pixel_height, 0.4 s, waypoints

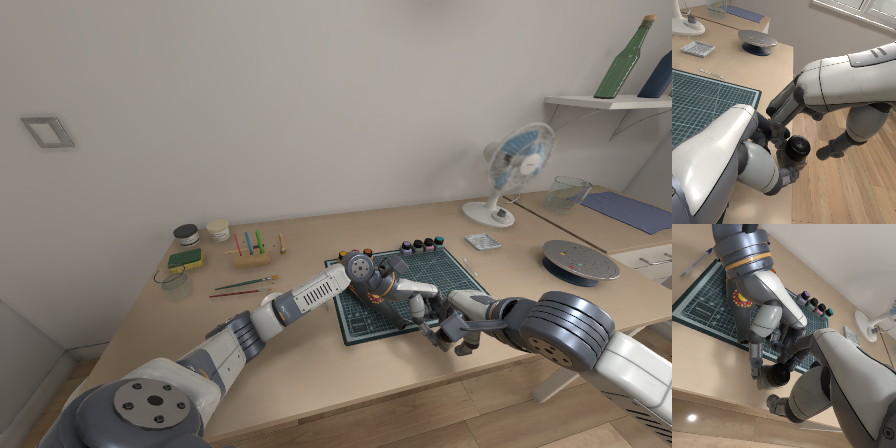R 227 420 241, 0 100 1, -1 -1 100, 40, tips 15 19 124, 23 75 125, 5 73 124, -10 40 66, -21 39 59. L 216 442 257, 42 63 -66, -84 -2 -54, 17, tips 14 -25 125, 15 -68 126, 6 -45 63, -11 -43 55, -22 -42 50. Camera 542, 0 56 83, 100 0 0

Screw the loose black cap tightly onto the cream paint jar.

R450332124500417500504t500500500i500501500m503508502r500500500l500500500 L442333102500501500485t507458482i509544478m500500500r500500500l501501501
